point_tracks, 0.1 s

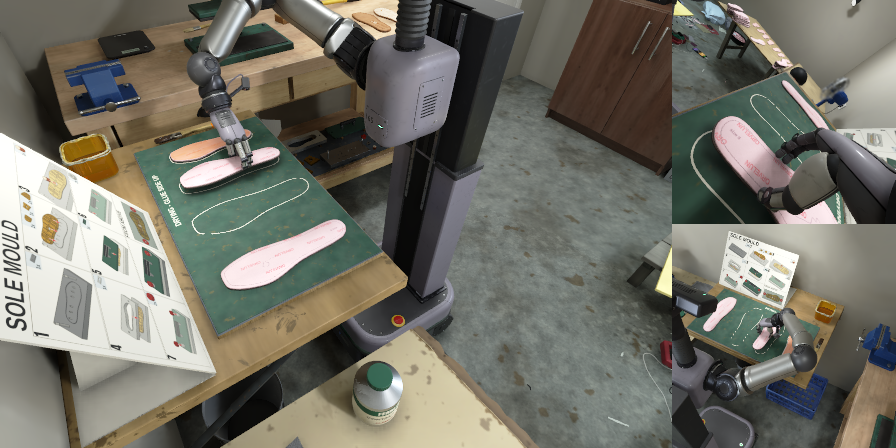R -218 -154 912, 3 69 72, 50 62 -61, 40, tips 12 12 105, 20 63 105, 5 66 105, -9 36 47. Base. Camera 597, 0 -70 -72
0: (229.5, 110.4, 0.825)
1: (236.9, 150.2, 0.930)
2: (245.9, 163.4, 0.893)
3: (0.012, 0.012, 0.105)
4: (0.020, 0.063, 0.105)
5: (0.005, 0.066, 0.105)
6: (-0.009, 0.036, 0.047)
base: (0.000, 0.000, 0.000)

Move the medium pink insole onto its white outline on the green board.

0: (227.9, 111.5, 0.836)
1: (236.3, 152.0, 0.938)
2: (243.0, 162.0, 0.910)
3: (0.014, 0.026, 0.102)
4: (0.019, 0.057, 0.104)
5: (0.005, 0.057, 0.103)
